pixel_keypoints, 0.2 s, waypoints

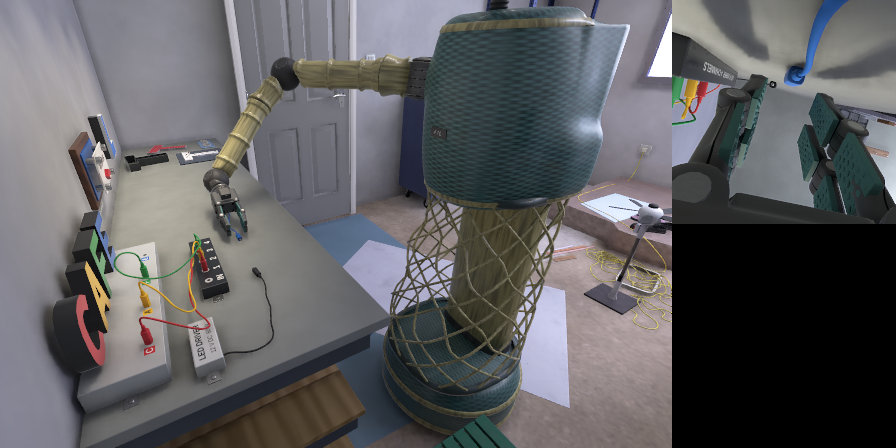R -312 3 1037, 47 67 -58, 87 -24 43, 39. Base. Camera 516, -2 -89 -46

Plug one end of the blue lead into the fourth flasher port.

R390468504393506508407502501 B500500500
